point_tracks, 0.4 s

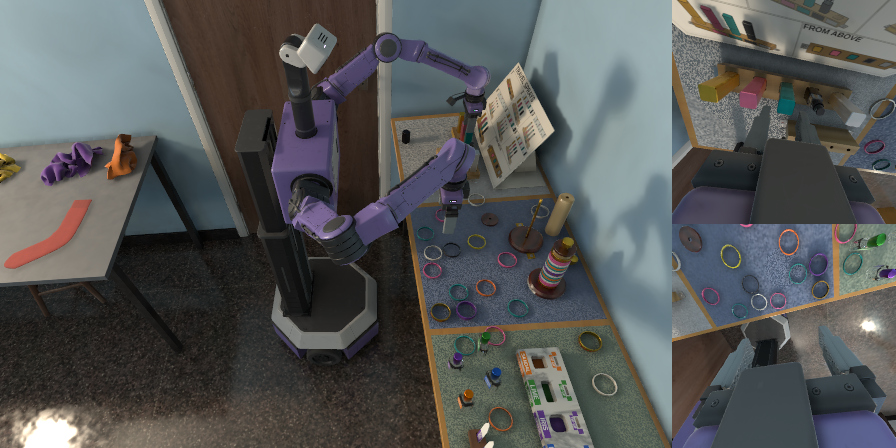R 302 -26 1227, 9 64 77, -5 77 -63, 94. L 509 -377 1717, 9 63 77, 3 77 -63, 38. Base. Camera 1263, -9 -64 -77
0: (450.4, 182.7, 1.134)
1: (443.2, 198.3, 1.263)
2: (447.8, 229.9, 1.190)
10: (472.7, 98.1, 1.624)
11: (469.6, 129.4, 1.698)
12: (466.3, 119.8, 1.735)
base: (0.000, 0.000, 0.000)

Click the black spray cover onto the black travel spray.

0: (450.2, 182.7, 1.135)
1: (443.1, 198.2, 1.263)
2: (447.7, 229.8, 1.190)
10: (444.5, 93.9, 1.659)
11: (444.6, 124.8, 1.732)
12: (437.9, 115.6, 1.771)
